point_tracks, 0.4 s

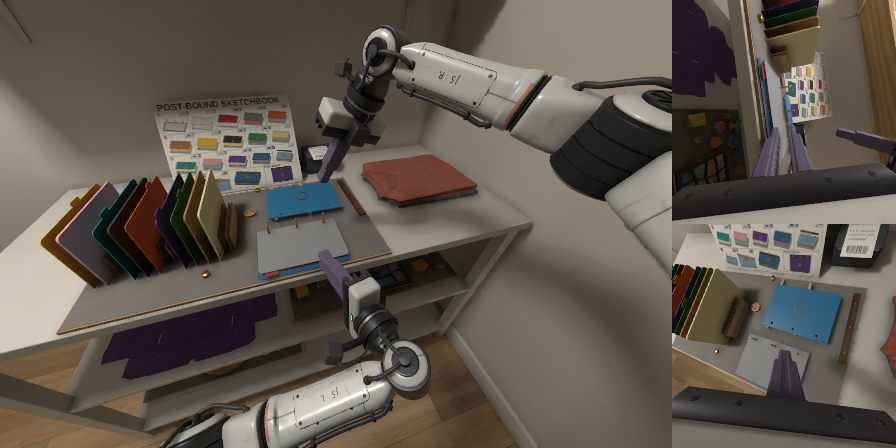R -28 -113 526, -41 56 72, 85 -6 53, 0. L -24 82 504, -48 -47 74, -5 -83 -55, 16. Base. Camera 438, 0 -75 -66
0: (345.8, 131.5, 0.440)
1: (319.1, 174.9, 0.521)
2: (326.6, 175.4, 0.532)
10: (353.1, 297.3, 0.415)
11: (323.8, 253.2, 0.494)
12: (325.0, 265.1, 0.514)
base: (0.000, 0.000, 0.000)

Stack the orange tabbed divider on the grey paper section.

0: (345.7, 131.4, 0.440)
1: (319.1, 174.8, 0.521)
2: (326.6, 175.3, 0.532)
10: (336.1, 300.9, 0.389)
11: (315.0, 250.3, 0.471)
12: (315.2, 262.9, 0.491)
